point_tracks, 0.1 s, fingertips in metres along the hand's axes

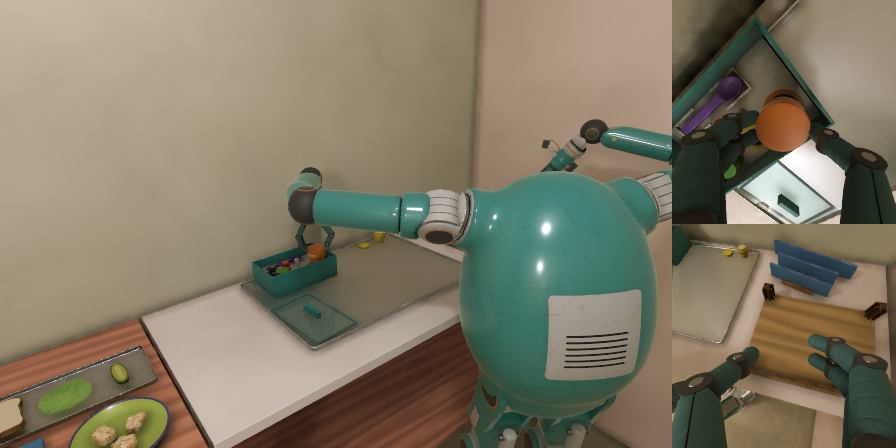R 658 -131 1465, -45 61 65, 62 -31 72, 53, tips 0 -36 145, 12 34 147, -12 35 147. L -67 76 1465, 5 93 37, 99 -1 -13, 50, tips 0 34 145, 12 -34 147, -12 -33 147. Base. Camera 689, -6 -93 -35
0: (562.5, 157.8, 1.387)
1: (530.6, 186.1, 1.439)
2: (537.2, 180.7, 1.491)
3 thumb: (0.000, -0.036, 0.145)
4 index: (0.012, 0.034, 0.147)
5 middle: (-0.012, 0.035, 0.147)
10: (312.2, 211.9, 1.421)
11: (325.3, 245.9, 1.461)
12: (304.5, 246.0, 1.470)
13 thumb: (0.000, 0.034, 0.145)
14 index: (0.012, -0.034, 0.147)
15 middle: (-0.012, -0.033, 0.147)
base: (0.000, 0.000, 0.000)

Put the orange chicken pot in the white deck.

0: (562.4, 157.9, 1.387)
1: (530.5, 186.2, 1.439)
2: (537.1, 180.7, 1.492)
3 thumb: (0.000, -0.035, 0.145)
4 index: (0.012, 0.034, 0.146)
5 middle: (-0.012, 0.034, 0.147)
10: (312.7, 216.9, 1.427)
11: (323.5, 250.7, 1.467)
12: (307.3, 250.7, 1.474)
13 thumb: (0.000, 0.017, 0.141)
14 index: (0.012, -0.018, 0.144)
15 middle: (-0.012, -0.020, 0.144)
